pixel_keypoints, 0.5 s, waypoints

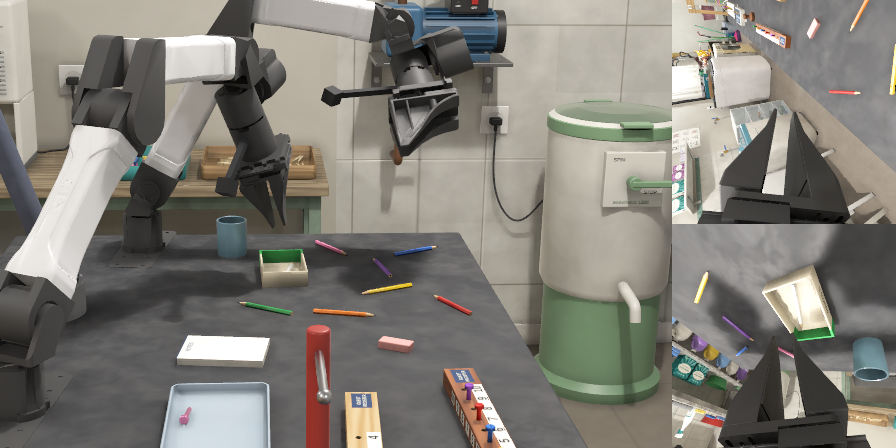R -85 -8 1618, 32 81 49, -94 22 24, 15. L 96 -111 1592, 15 68 -72, 6 72 69, 15. Camera 540, 1 -96 -28

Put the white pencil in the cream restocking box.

R403364489442469488422476487 L551307500566396500566368500
